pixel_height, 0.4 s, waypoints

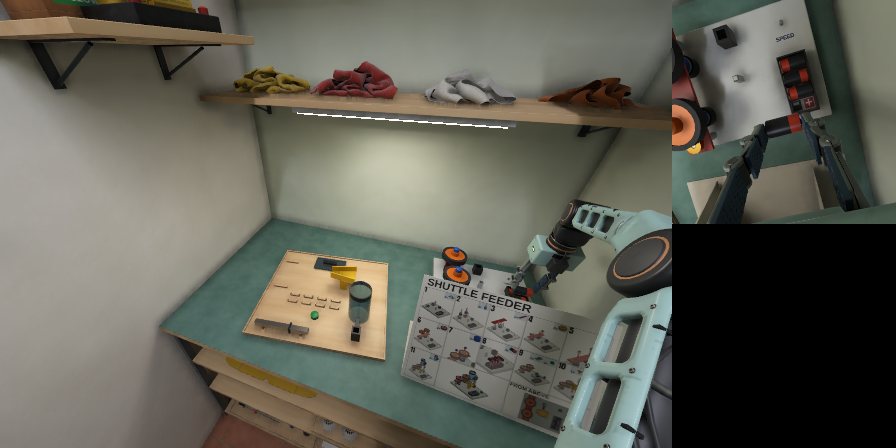R 586 580 523, 5 99 16, 94 0 -33, 49. Base. Camera 756, 0 56 83, 100 0 0

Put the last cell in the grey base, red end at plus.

R532298116500499499491 B500500500
